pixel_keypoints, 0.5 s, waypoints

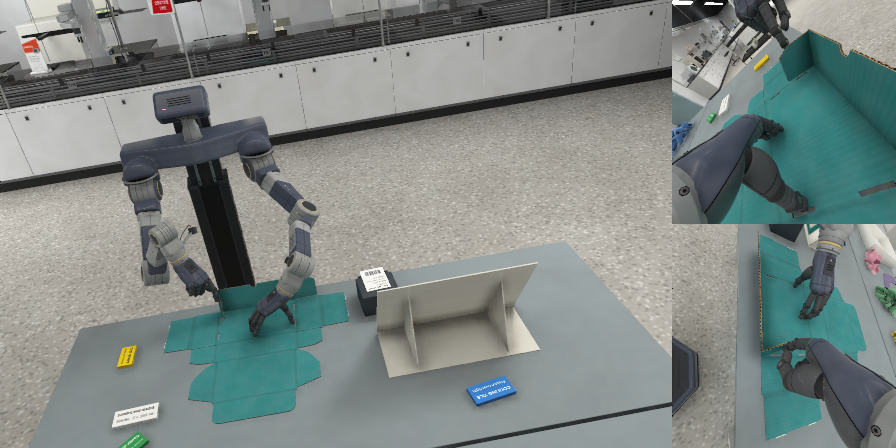R -447 228 1818, -11 79 60, 87 37 -32, 0, tips 33 78 95, 28 109 121, 5 40 64, -10 38 59, -22 37 54. L -197 317 1756, 10 88 47, 98 -18 12, 96, tips 15 12 122, 21 -106 124, 4 -107 125, -13 -107 122, -28 -104 102. Base. Camera 1932, -14 -86 -50

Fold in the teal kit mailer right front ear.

R385556518377588521382592522t500500501i501503500m500500501r500499500l500500500 L432613507456651508421664509t502496501m496499503 B500500500
